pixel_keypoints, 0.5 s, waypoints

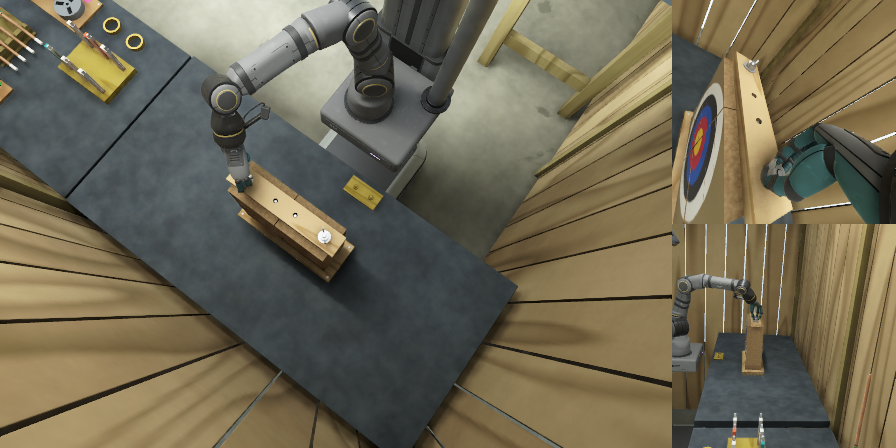R -203 -103 1002, -3 23 97, 9 97 -23, 11, tips 13 24 104, 19 47 106, 3 49 105. Base. Camera 1296, 0 -19 -98

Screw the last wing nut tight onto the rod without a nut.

R401406499412428498405437502t502516495i498490496m501495498 B500500500
